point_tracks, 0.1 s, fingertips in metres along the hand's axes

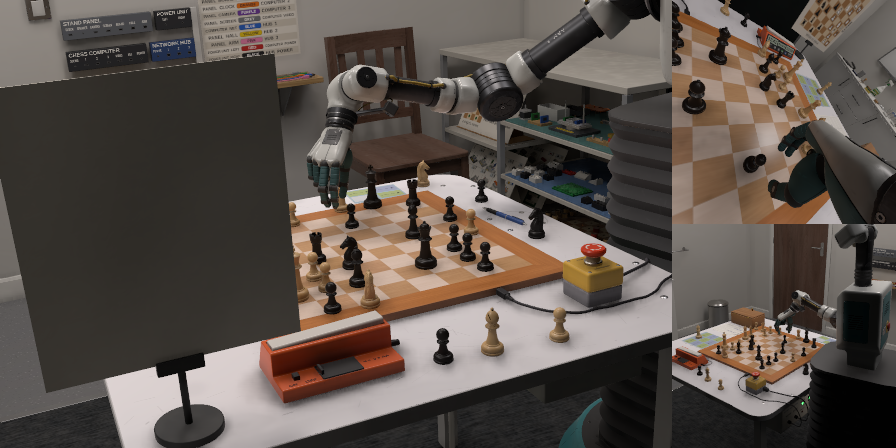R 2 -55 1701, 2 94 35, -38 33 -86, 43, tips 15 18 124, 23 76 126, 7 76 126, -10 40 66, -21 39 60. Base. Camera 591, -7 -94 -33
0: (334.7, 138.4, 1.659)
1: (342.1, 191.1, 1.728)
2: (330.1, 200.5, 1.673)
3 thumb: (0.015, 0.018, 0.124)
4 index: (0.023, 0.076, 0.126)
5 middle: (0.007, 0.076, 0.126)
6 ring: (-0.010, 0.040, 0.066)
7 little: (-0.021, 0.039, 0.060)
base: (0.000, 0.000, 0.000)

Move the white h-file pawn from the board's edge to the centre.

0: (319.3, 136.9, 1.662)
1: (324.9, 188.6, 1.735)
2: (309.3, 197.9, 1.683)
3 thumb: (0.015, 0.017, 0.124)
7 little: (-0.021, 0.039, 0.059)
